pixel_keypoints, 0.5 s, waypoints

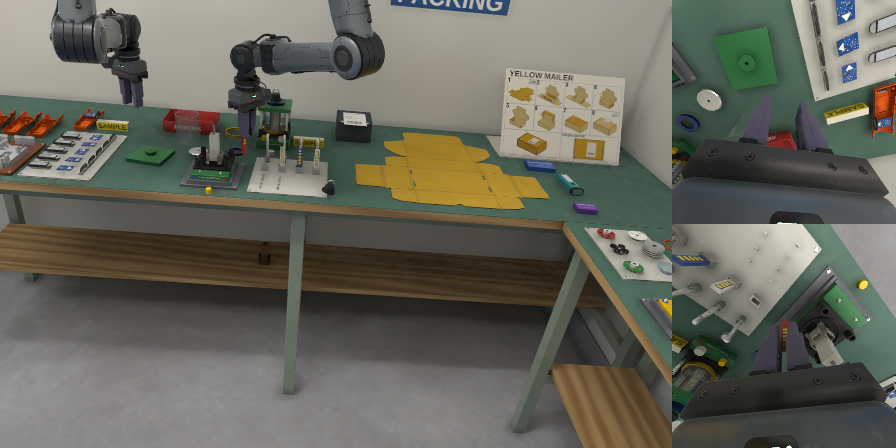R -249 -258 1502, -9 85 51, -61 36 -70, 13. L -597 -361 1579, -9 85 51, -86 -32 39, 34. Base. Camera 1501, 9 -85 -51

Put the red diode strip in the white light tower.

R396289487397351486395355490 L293254500291312500304319500 B500500500
